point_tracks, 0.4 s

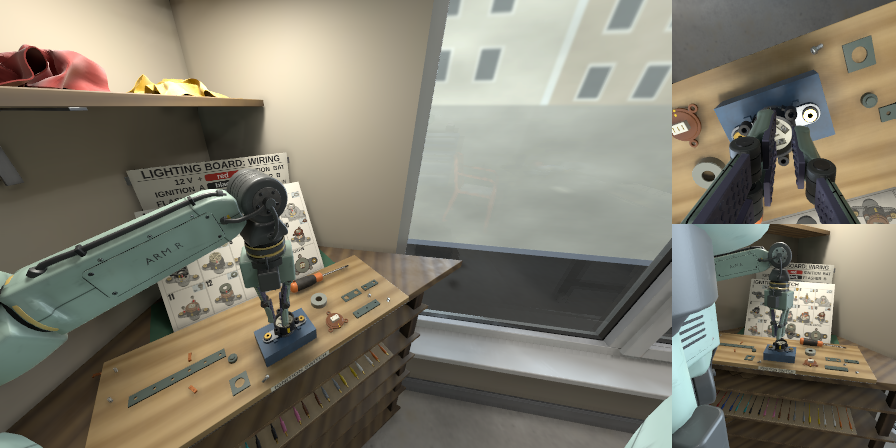R -117 175 445, 0 89 47, -96 12 -23, 12. Base. Camera 484, 0 -88 -47
0: (268.0, 262.4, 0.389)
1: (284.5, 309.2, 0.449)
2: (267.9, 312.6, 0.441)
base: (0.000, 0.000, 0.000)

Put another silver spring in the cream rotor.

0: (264.5, 262.0, 0.386)
1: (281.6, 309.1, 0.446)
2: (264.9, 312.7, 0.438)
